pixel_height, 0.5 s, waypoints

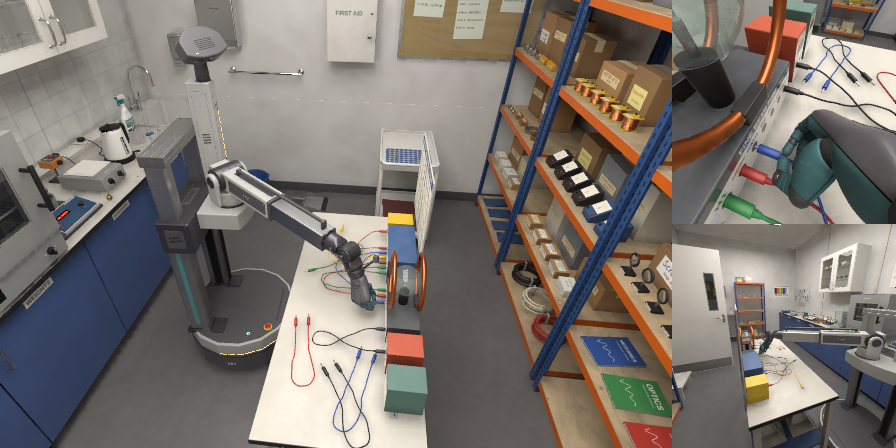R 154 1121 1026, 50 84 21, -11 31 -95, 0, tips 17 38 104, 20 54 103, 6 36 87, -8 32 79, -18 32 70. Base. Camera 1152, 0 59 81, 100 -1 0

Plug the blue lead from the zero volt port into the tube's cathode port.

R377302031t501504497i500496497m500498494r500498494l501499496 B500500500
